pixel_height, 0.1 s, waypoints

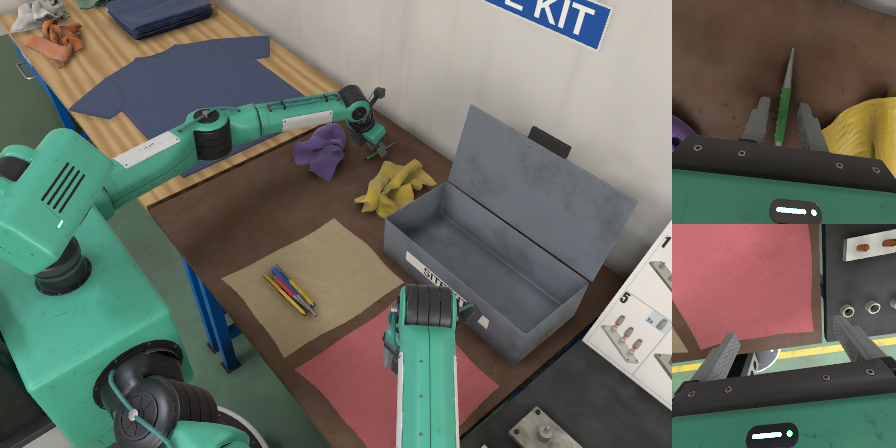R 113 857 463, 0 100 0, 62 0 -78, 110. L 97 992 1264, 34 90 26, 64 -2 -76, 33. Base. Camera 1012, -1 71 70, 100 2 0

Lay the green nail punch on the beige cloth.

R413384155500500500500 L377149018501500501500 B500500500
